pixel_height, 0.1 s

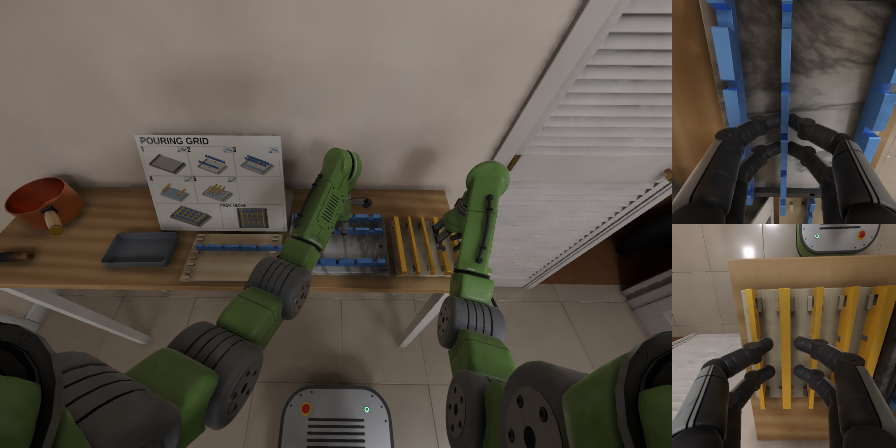R 328 652 417, 0 100 1, -100 0 1, 22, tips 18 -19 146, 18 19 146, -18 19 146, -18 -19 147. L 3 670 480, -4 100 0, -1 0 -100, 1, tips 19 9 145, 18 -8 146, -18 -8 146, -18 9 145. Base. Camera 720, 0 80 60, 100 0 0

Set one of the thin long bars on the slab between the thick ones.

R447241068500500500501t500499500i500500500m500500500r500500500 L337227050499501500499t500475485i500537475m500537474r500464476 B500500500
